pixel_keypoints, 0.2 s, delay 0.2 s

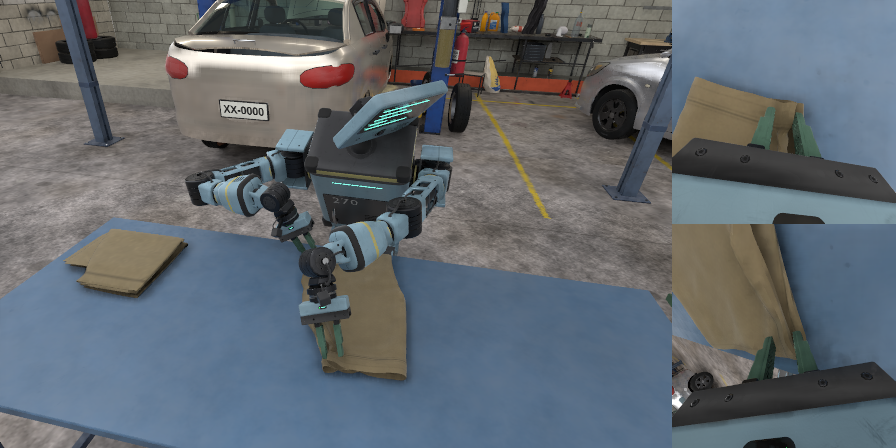R -82 86 1285, 47 80 37, -87 36 32, 26. L -8 294 938, 17 98 -6, -97 18 15, 26. Base. Camera 1588, 2 -86 -51

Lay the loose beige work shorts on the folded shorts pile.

R448490500471534502459540502 L485605500477683503496683505 B500500500
